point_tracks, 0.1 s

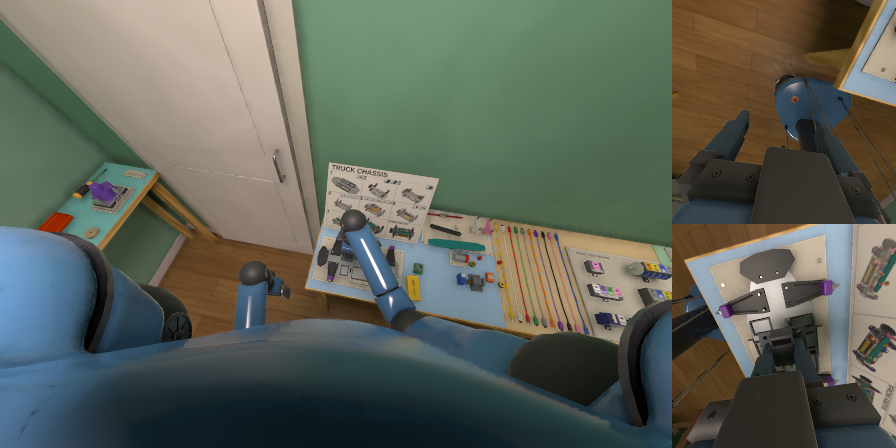R 52 104 856, 0 50 87, 23 -84 48, 29. L -224 247 806, 0 49 87, 99 10 -5, 94. Base. Camera 1727, 0 -50 -87
0: (350.2, 236.3, 0.752)
1: (347.2, 256.2, 0.845)
2: (349.8, 244.6, 0.868)
10: (263.6, 283.0, 0.702)
11: (288.4, 293.5, 0.803)
12: (257.3, 290.0, 0.809)
base: (0.000, 0.000, 0.000)

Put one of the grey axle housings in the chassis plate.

0: (338.6, 236.4, 0.765)
1: (337.7, 252.5, 0.865)
2: (338.7, 247.9, 0.874)
10: (263.6, 283.1, 0.702)
11: (288.4, 293.5, 0.803)
12: (257.4, 290.0, 0.809)
